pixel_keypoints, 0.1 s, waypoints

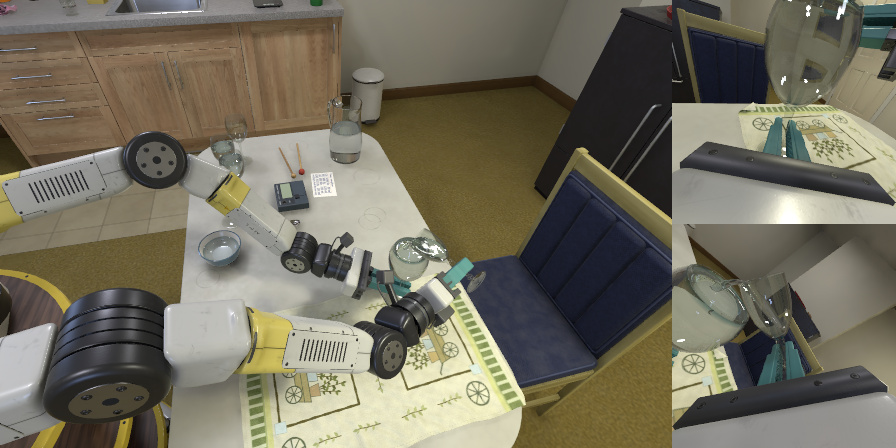R 249 86 701, 72 -42 56, 31 -52 -79, 8. L 161 153 839, 94 33 5, -21 69 -69, 9. Camera 752, 1 -71 -71

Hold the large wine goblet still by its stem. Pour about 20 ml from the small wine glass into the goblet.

R590611498621567495628559502 L518571500566601502567590497
